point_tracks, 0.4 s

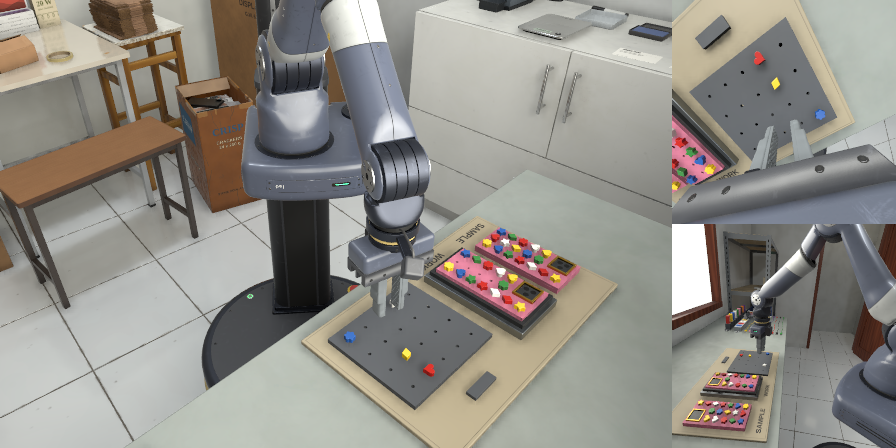R 76 115 825, 1 81 59, -87 30 -38, 21. Base. Camera 1470, -1 -81 -59
0: (391.0, 236.7, 0.754)
1: (399.0, 297.2, 0.833)
2: (375.3, 307.1, 0.817)
base: (0.000, 0.000, 0.000)

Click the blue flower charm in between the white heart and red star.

0: (350.3, 260.0, 0.752)
1: (362.2, 319.7, 0.829)
2: (336.4, 327.9, 0.817)
